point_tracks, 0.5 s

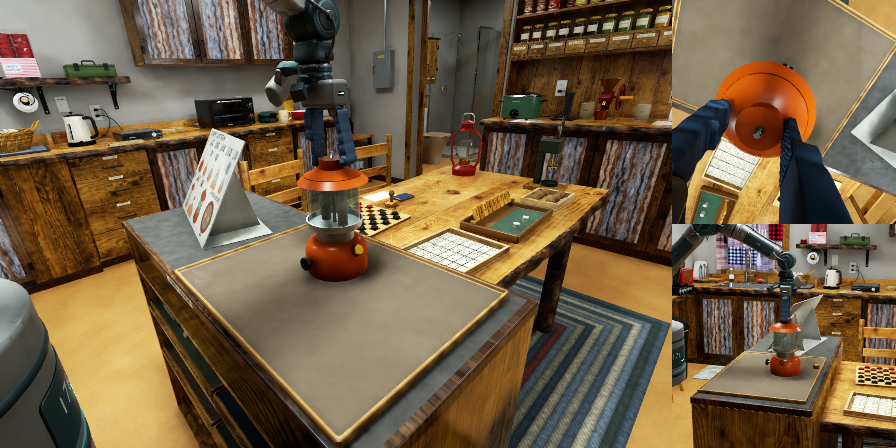R -31 -131 703, 5 93 37, -77 -20 61, 62. Camera 388, -5 -93 -37
0: (315.9, 95.6, 0.658)
1: (335.2, 160.3, 0.678)
2: (305.5, 156.7, 0.728)

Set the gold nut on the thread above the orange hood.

0: (304.8, 64.3, 0.674)
1: (324.1, 128.4, 0.693)
2: (295.8, 127.0, 0.743)
